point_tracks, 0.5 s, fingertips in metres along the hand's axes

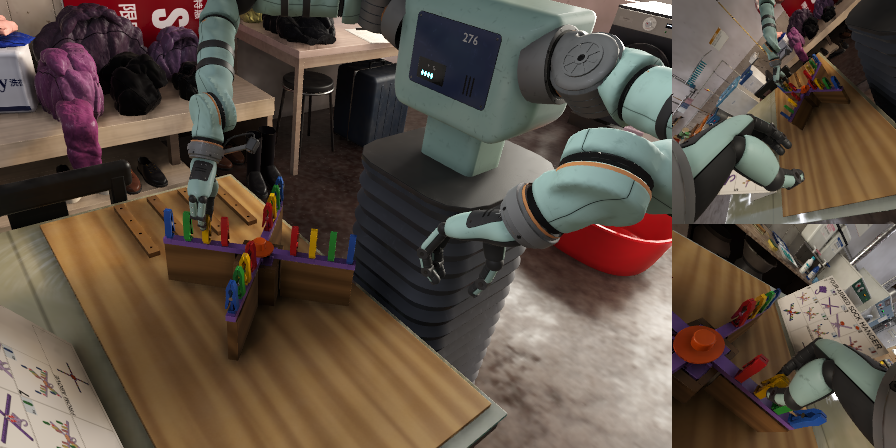R -244 -4 938, -9 83 56, -15 54 -83, 6, tips 13 25 105, 13 51 105, 6 37 54. L 140 64 581, -10 82 56, 85 36 -39, 31, tips 12 -18 104, 18 -61 105, 4 -62 105. Base. Camera 703, 9 -83 -55
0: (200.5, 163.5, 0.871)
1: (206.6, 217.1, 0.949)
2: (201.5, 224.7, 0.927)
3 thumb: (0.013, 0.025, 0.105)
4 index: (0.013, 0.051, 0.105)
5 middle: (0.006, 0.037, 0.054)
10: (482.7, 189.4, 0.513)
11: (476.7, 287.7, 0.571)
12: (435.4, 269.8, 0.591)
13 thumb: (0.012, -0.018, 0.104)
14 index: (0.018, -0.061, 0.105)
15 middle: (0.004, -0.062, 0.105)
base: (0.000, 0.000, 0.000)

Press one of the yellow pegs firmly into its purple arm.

0: (200.5, 163.7, 0.871)
1: (207.6, 215.9, 0.953)
2: (200.4, 226.4, 0.922)
3 thumb: (0.013, 0.018, 0.105)
4 index: (0.012, 0.058, 0.105)
5 middle: (0.006, 0.037, 0.056)
10: (482.6, 189.5, 0.513)
11: (476.6, 287.7, 0.571)
12: (435.3, 269.8, 0.591)
14 index: (0.018, -0.060, 0.105)
